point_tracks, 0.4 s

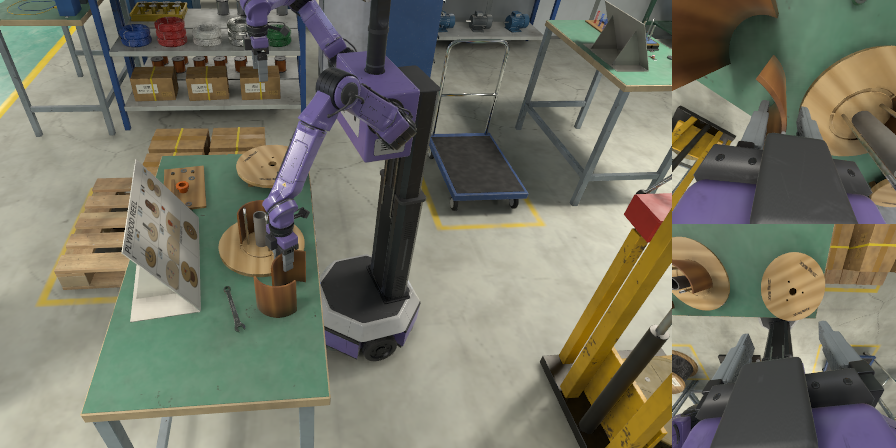R -251 -506 1612, -3 75 66, -30 -63 71, 94. L -154 109 1425, -3 75 66, -60 -54 59, 42. Base. Camera 1981, 3 -75 -66
0: (256.6, 33.5, 1.533)
1: (262.7, 77.3, 1.571)
2: (256.0, 63.2, 1.652)
10: (280.8, 229.7, 1.346)
11: (276.7, 254.1, 1.443)
12: (288.1, 266.4, 1.407)
base: (0.000, 0.000, 0.000)

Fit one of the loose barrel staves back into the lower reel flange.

0: (256.6, 33.5, 1.533)
1: (262.6, 77.4, 1.571)
2: (256.0, 63.2, 1.652)
10: (280.8, 229.7, 1.346)
11: (277.4, 254.8, 1.441)
12: (287.5, 265.7, 1.409)
